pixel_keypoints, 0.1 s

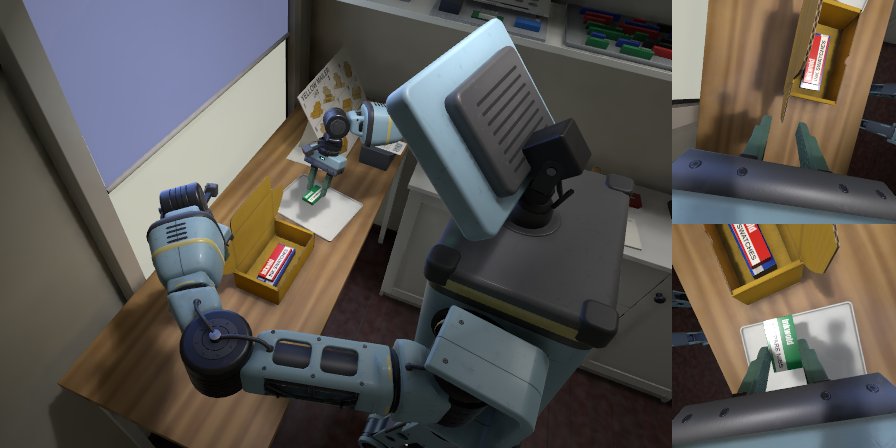R -57 -104 1250, -28 83 49, -83 -46 32, 38. L -273 63 960, 3 48 88, 91 35 -22, 34. Base. Camera 987, 8 -67 -74

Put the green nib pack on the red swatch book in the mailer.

R481408469478469472463459469 L364503500 B500500500
